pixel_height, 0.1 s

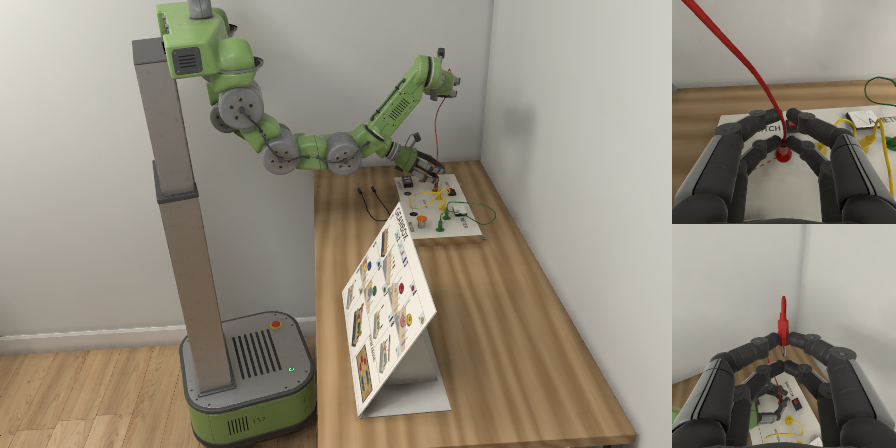R 297 599 1757, 34 47 81, 92 0 -39, 6, tips 18 -11 145, 18 11 146, -18 5 145, -18 -6 145. L 289 886 1772, 87 49 -6, -7 1 -100, 3, tips 19 10 147, 18 -10 147, -18 -10 146, -18 10 146. Base. Camera 980, -2 51 86, 100 5 0

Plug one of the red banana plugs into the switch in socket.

R444088381500500500494t500509496i500485493m500487493r500514493 L437174086500500500500t500500500i500500501m500502499r500497499 B500500500
